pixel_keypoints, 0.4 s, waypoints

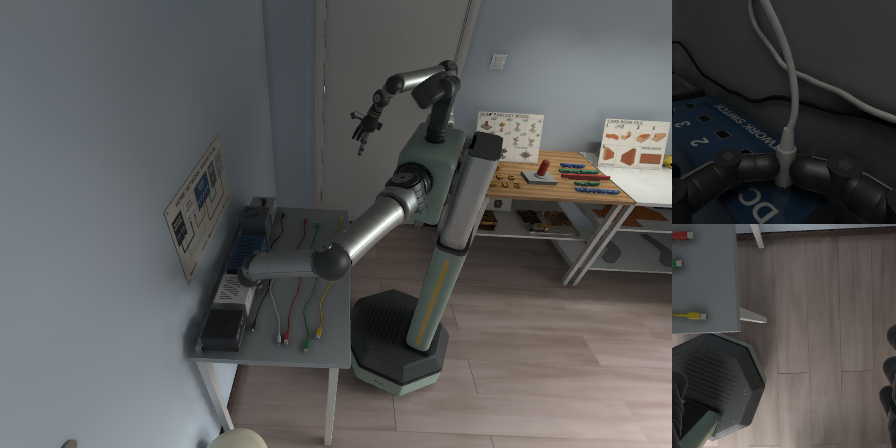R 110 -374 1593, -37 72 58, -1 -63 77, 126, tips 0 -75 145, 23 74 147, 0 74 147, -23 74 147. L -287 185 1307, -5 9 99, -3 100 -9, 4, tips 0 12 128, 23 -78 145, 0 -10 130, -23 -78 145. Base. Camera 1016, 5 -78 -63

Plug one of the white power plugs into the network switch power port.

R533347500523391500521371500 L415572500421571500422567499t500481486i500499500m500530474r500500500
